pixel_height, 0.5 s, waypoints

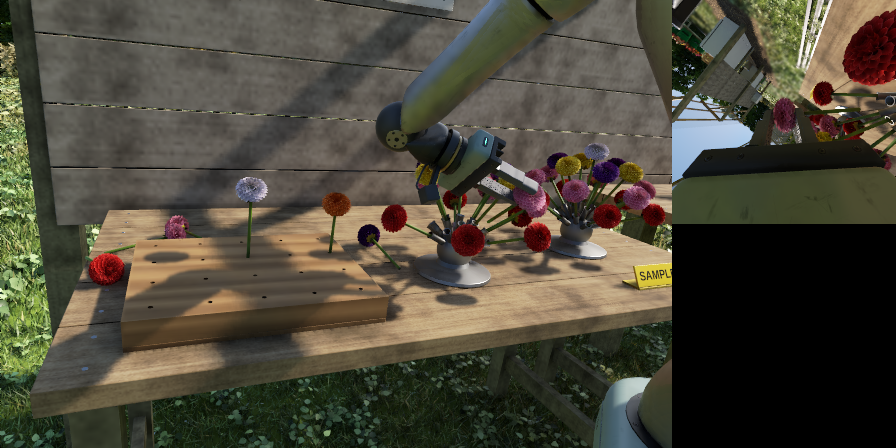R 311 143 694, 92 39 -3, -25 66 71, 31. Base. Camera 349, 2 30 95, 100 -8 0

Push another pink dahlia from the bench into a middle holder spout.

R518194199497498498497 B500500500
